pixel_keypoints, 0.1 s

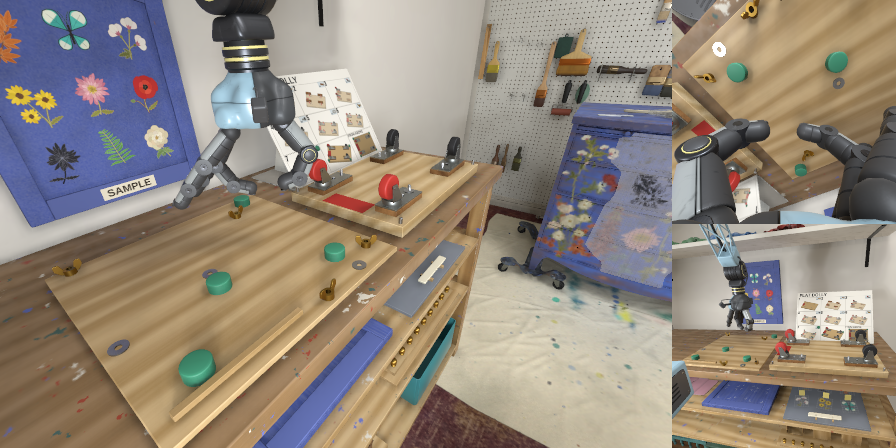R -111 -56 514, 4 87 49, -97 16 -20, 32, tips 0 -29 158, 30 125 157, 0 26 160, -30 116 164. Base. Camera 321, -4 -87 -48

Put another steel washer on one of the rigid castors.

R379384472410491479380500471t500500500i500500500m500500500r500505496 B500500500
